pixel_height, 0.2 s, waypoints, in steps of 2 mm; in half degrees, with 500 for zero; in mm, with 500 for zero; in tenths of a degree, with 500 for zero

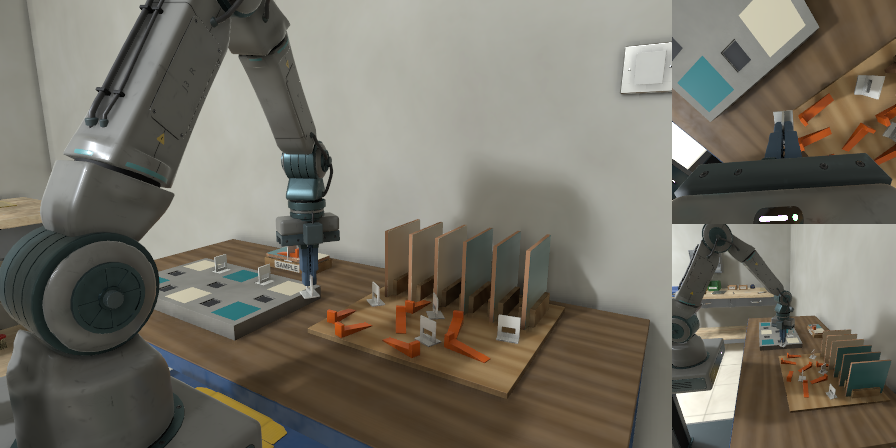R -56 283 830, 0 100 0, 94 0 34, 2. Base. Camera 1202, 0 21 98, 100 2 0

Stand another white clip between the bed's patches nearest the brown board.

R287273459500471500498 B500500500
